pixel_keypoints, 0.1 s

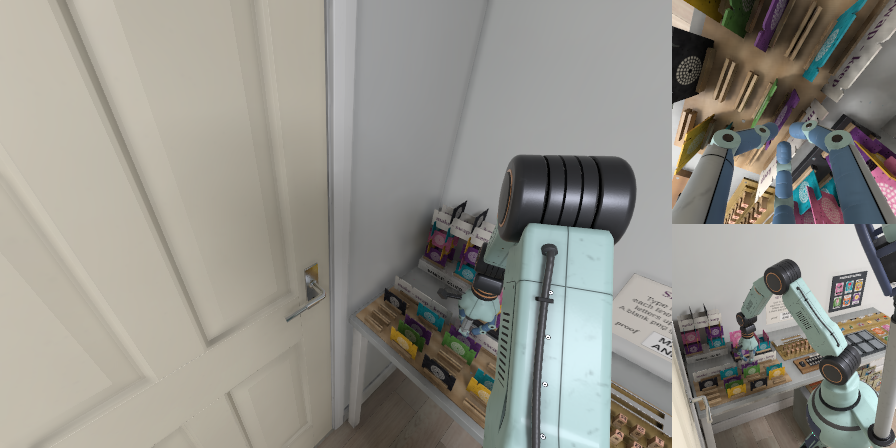R 367 290 759, 3 82 57, 75 -40 53, 16, tips 0 -16 146, 14 8 146, -14 8 147. Base. Camera 744, 0 -84 -55

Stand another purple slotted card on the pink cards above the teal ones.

R642614505628660508633652502t500500500i499500500m500500500
